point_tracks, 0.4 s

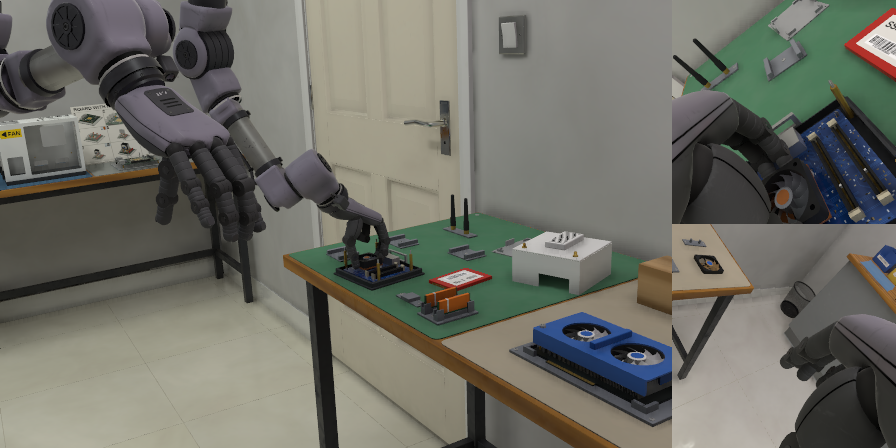R -133 -6 718, 7 96 26, 85 8 -53, 96, tips 15 -12 123, 26 105 124, 5 106 125, -16 106 122, -40 102 103. L 64 71 1423, 9 96 26, -82 22 -52, 39, tips 15 -18 124, 23 -72 125, 5 -72 124, -12 -43 56, -28 -40 51. Base. Camera 475, -7 -96 -26
0: (189.8, 98.3, 0.686)
1: (163.4, 213.0, 0.748)
2: (248.9, 222.1, 0.687)
3: (0.015, -0.012, 0.123)
4: (0.026, 0.105, 0.124)
5: (0.005, 0.106, 0.125)
6: (-0.016, 0.106, 0.122)
7: (-0.040, 0.102, 0.103)
10: (362.1, 200.5, 1.392)
11: (355.1, 261.9, 1.408)
12: (378.4, 254.7, 1.439)
13: (0.015, -0.018, 0.124)
14: (0.023, -0.072, 0.125)
15: (0.005, -0.072, 0.124)
16: (-0.012, -0.043, 0.056)
17: (-0.028, -0.040, 0.051)
base: (0.000, 0.000, 0.000)

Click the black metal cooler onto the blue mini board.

0: (188.7, 97.4, 0.685)
1: (162.3, 212.4, 0.747)
2: (247.8, 221.4, 0.686)
10: (361.5, 197.4, 1.391)
11: (356.9, 258.0, 1.410)
12: (374.5, 253.0, 1.432)
13: (0.024, -0.077, 0.092)
14: (0.020, -0.042, 0.113)
15: (0.005, -0.044, 0.111)
17: (-0.027, -0.039, 0.051)
